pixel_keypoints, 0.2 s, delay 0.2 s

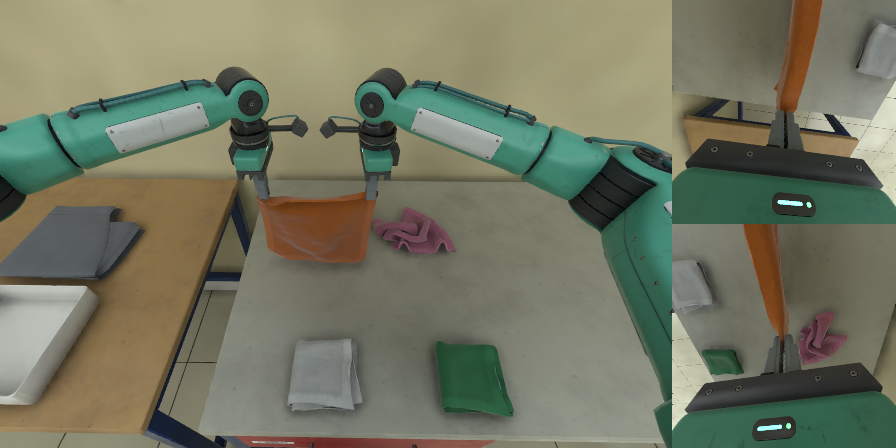R 75 -68 648, 0 70 72, -4 -72 70, 4. L -156 -69 645, 0 70 72, -3 72 -70, 3. Base. Head 0 46. Camera 1483, 0 -69 -72

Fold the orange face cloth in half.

R550353430543439443542430437 L417353425428439438429432432 B500500500
